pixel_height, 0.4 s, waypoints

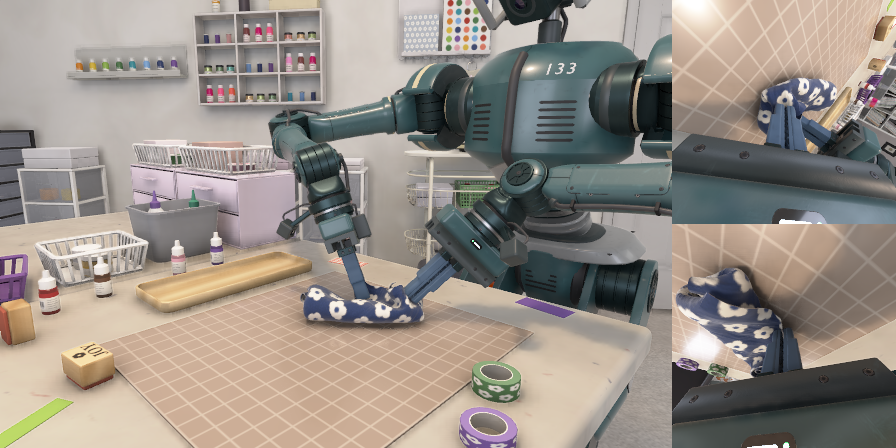R 38 247 660, 33 92 -23, 8 21 97, 2. L 112 226 607, -70 71 6, -71 -70 5, 2. Base. Camera 271, 0 21 98, 100 1 0

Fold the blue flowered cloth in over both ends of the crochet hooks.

R361290024499500500498 L414290045500500500504 B500500500
